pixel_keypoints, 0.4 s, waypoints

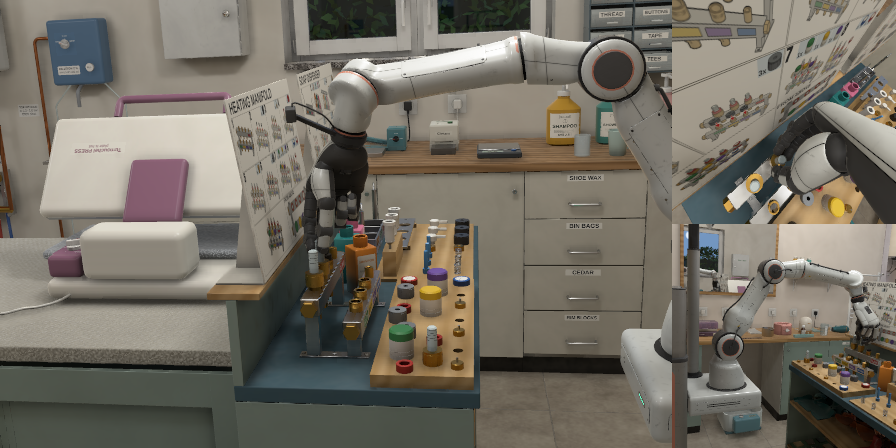R -29 36 1457, -7 99 -14, -22 12 97, 17, tips 20 47 177, 33 84 177, 9 86 179, -14 58 86, -31 57 79. Base. Camera 1435, -5 -97 -25

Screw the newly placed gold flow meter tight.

R480432502487525503478529497t501500500i500500500m500500500r500500504l501500503 B500500500
